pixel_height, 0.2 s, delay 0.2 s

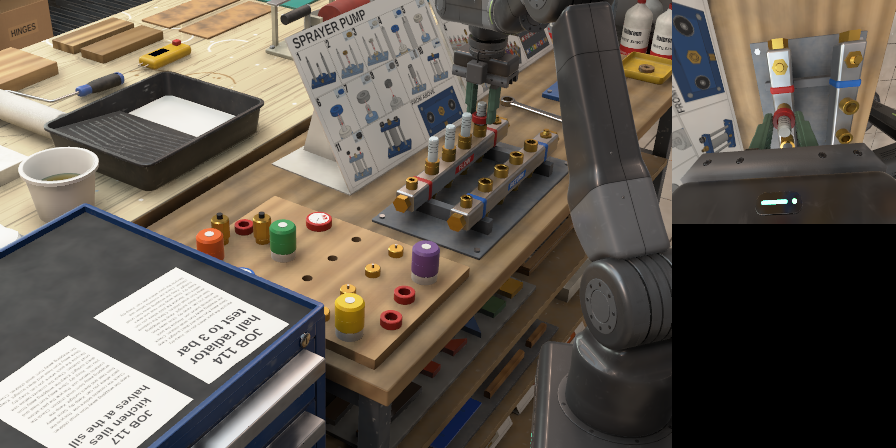R 274 737 1585, 0 100 0, 82 0 -58, 31. Base. Camera 846, 0 53 85, 100 0 0

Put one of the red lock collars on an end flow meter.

R480116104500500500514
